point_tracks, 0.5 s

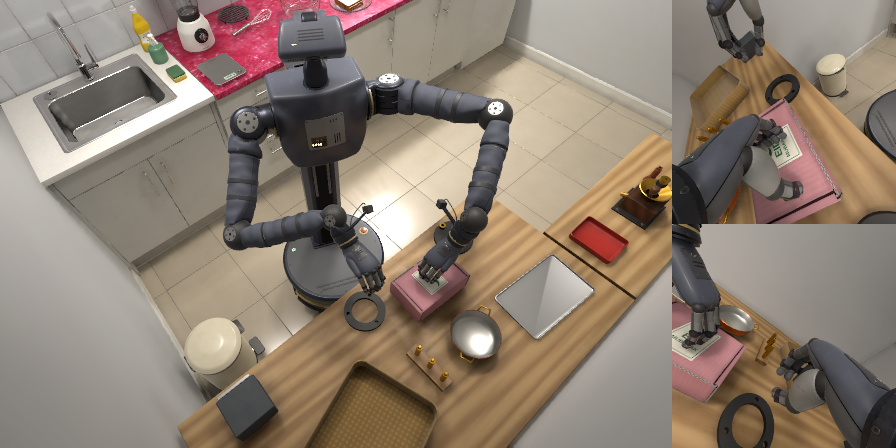R 109 164 1153, 24 74 63, 55 43 -71, 18, tips 15 30 124, 21 63 125, 4 63 125, -12 64 121, -27 65 109. L 303 126 1260, 9 45 89, 79 -57 21, 70, tips 15 -4 124, 21 -89 126, 4 -90 126, -13 -90 122, -28 -91 109. Base. Camera 1220, -5 -57 -82
0: (365.2, 251.3, 1.077)
1: (369.1, 276.8, 1.167)
2: (377.4, 283.9, 1.139)
3: (0.015, 0.030, 0.124)
4: (0.021, 0.063, 0.125)
5: (0.004, 0.063, 0.125)
6: (-0.012, 0.064, 0.121)
7: (-0.027, 0.065, 0.109)
10: (437.0, 248.1, 1.153)
11: (442.4, 254.7, 1.269)
12: (421.0, 271.8, 1.250)
13: (0.015, -0.004, 0.124)
14: (0.021, -0.089, 0.126)
15: (0.004, -0.090, 0.126)
16: (-0.013, -0.090, 0.122)
17: (-0.028, -0.091, 0.109)
base: (0.000, 0.000, 0.000)

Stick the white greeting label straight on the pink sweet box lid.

0: (365.6, 251.0, 1.077)
1: (369.5, 276.5, 1.167)
2: (377.7, 283.7, 1.140)
5: (0.004, 0.062, 0.125)
10: (447.0, 247.6, 1.159)
11: (451.4, 254.3, 1.275)
12: (430.3, 271.3, 1.256)
